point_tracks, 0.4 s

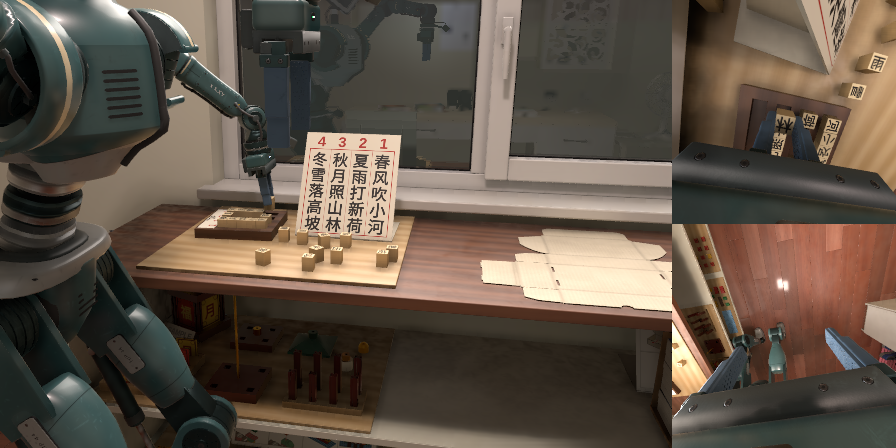R -46 -100 641, 0 96 29, -12 28 -95, 110. L -172 -64 1597, 17 95 26, -13 28 -95, 23. Base. Camera 478, 0 -96 -28
0: (287.4, 1.2, 0.607)
1: (300.6, 117.5, 0.703)
2: (276.6, 134.7, 0.579)
10: (258.4, 151.9, 1.567)
11: (265.8, 200.0, 1.577)
12: (269.6, 196.0, 1.618)
base: (0.000, 0.000, 0.000)

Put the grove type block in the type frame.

10: (258.3, 157.1, 1.570)
11: (267.0, 203.9, 1.592)
12: (268.8, 201.9, 1.611)
